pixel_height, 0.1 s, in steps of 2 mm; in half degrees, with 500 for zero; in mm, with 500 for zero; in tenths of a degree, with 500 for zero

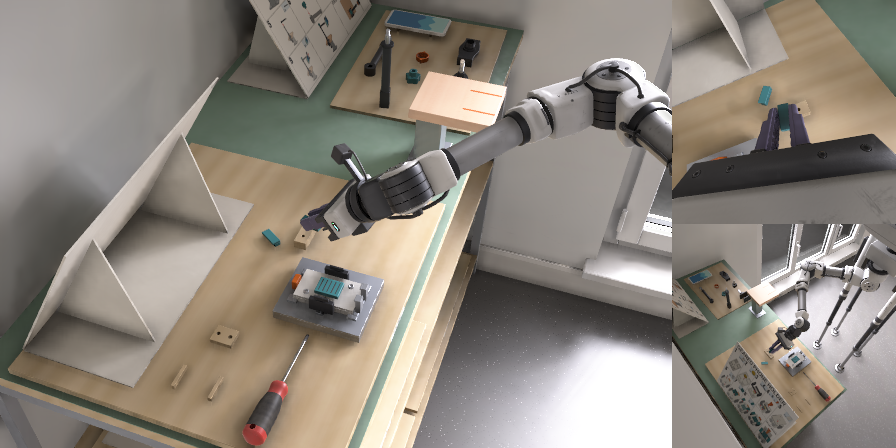R -44 926 965, -64 66 39, 52 0 85, 14. Base. Camera 1841, 0 70 72, 100 0 0

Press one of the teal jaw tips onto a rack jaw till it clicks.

R315240462500492499486 B500500500
